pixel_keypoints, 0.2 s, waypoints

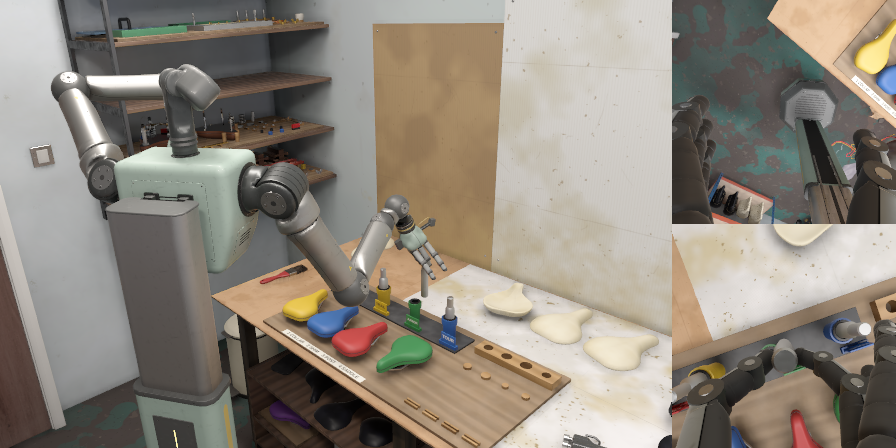R 287 128 1893, 43 77 47, 43 29 -86, 14, tips 0 -16 144, 23 85 142, 0 15 145, -23 82 144. L -489 -155 1897, 5 93 36, 95 6 -29, 126, tips 0 76 145, 23 -74 147, 0 -74 147, -23 -74 147. Base. Camera 1059, -5 -93 -36

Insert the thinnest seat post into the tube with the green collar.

R563517511574557508578560514t500526487i500500500m500463477r500500500 L346375500371430500332427500 B500500500
